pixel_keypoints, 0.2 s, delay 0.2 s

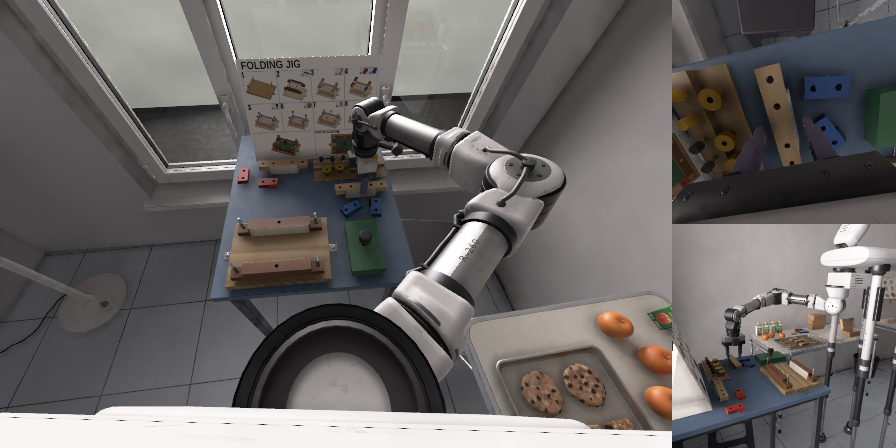R 77 -126 788, 0 57 82, 12 81 -57, 51. Base. Head 1 55. Camera 619, 0 -58 -82

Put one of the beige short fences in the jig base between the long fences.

R527400526522433522525458523 B500500500
